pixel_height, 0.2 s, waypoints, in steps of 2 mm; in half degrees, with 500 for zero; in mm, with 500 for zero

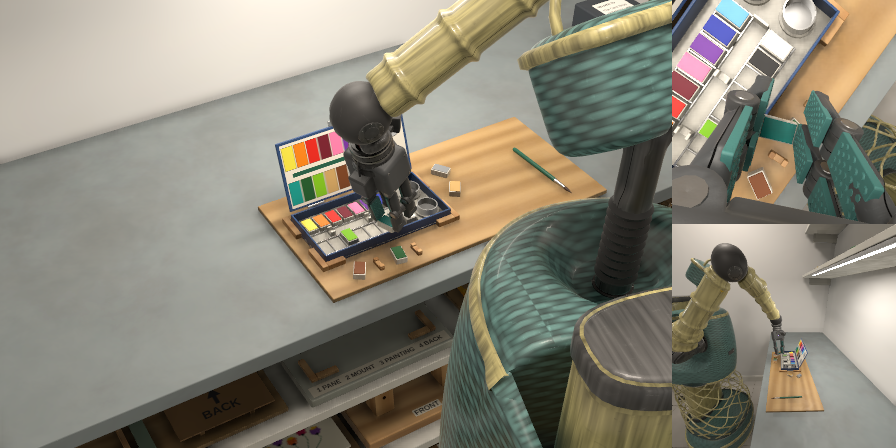R 82 980 1210, 23 94 26, 76 0 -65, 29. Camera 1827, 0 64 77, 100 1 0

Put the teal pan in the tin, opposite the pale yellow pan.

R367209423501517501491
